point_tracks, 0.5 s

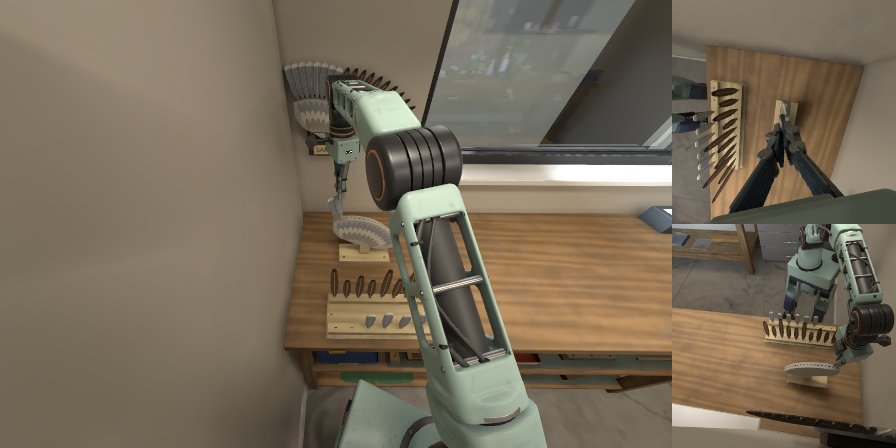R 15 -99 706, 0 75 66, -39 -61 69, 2. Base. Head 24 45. Camera 736, 0 -71 -71
0: (340.2, 155.5, 0.626)
1: (341.1, 193.5, 0.698)
2: (338.3, 189.9, 0.713)
base: (0.000, 0.000, 0.000)
head: (0.417, 0.784)

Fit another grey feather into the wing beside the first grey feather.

0: (340.9, 160.5, 0.637)
1: (341.5, 197.2, 0.709)
2: (339.0, 193.9, 0.723)
